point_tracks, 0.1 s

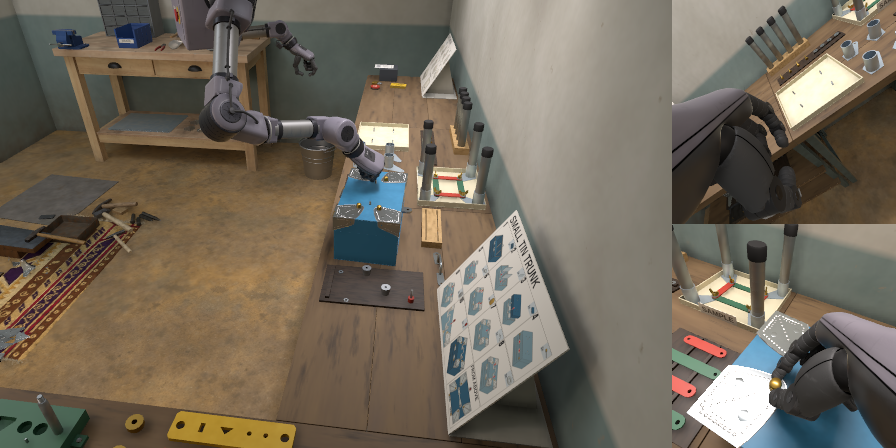R 100 -151 1437, -8 52 85, 99 13 1, 1, tips 15 35 125, 21 58 126, 5 45 63, -12 43 55, -28 40 51. L -133 -664 2071, 5 84 54, -99 -3 13, 11, tips 16 -28 108, 22 -65 110, 5 -43 74, -11 -40 66, -27 -38 59. Base. Camera 1623, 0 -84 -55
0: (372.8, 149.3, 1.335)
1: (363.8, 174.1, 1.437)
2: (370.5, 175.0, 1.437)
3: (0.015, 0.035, 0.125)
4: (0.021, 0.058, 0.126)
5: (0.005, 0.045, 0.063)
6: (-0.012, 0.043, 0.055)
7: (-0.028, 0.040, 0.051)
10: (303.2, 47.3, 2.006)
11: (302.1, 75.2, 2.074)
12: (308.9, 75.1, 2.069)
13: (0.016, -0.028, 0.108)
14: (0.022, -0.065, 0.110)
15: (0.005, -0.043, 0.074)
16: (-0.011, -0.040, 0.066)
17: (-0.027, -0.038, 0.059)
base: (0.000, 0.000, 0.000)

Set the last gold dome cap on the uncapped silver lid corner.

0: (372.9, 150.1, 1.335)
1: (364.1, 174.8, 1.437)
2: (370.4, 175.7, 1.437)
3: (0.017, 0.044, 0.122)
4: (0.020, 0.050, 0.123)
6: (-0.012, 0.043, 0.056)
7: (-0.027, 0.040, 0.051)
10: (303.3, 47.3, 2.006)
11: (302.1, 75.2, 2.073)
12: (309.0, 75.1, 2.069)
14: (0.022, -0.066, 0.110)
15: (0.005, -0.044, 0.074)
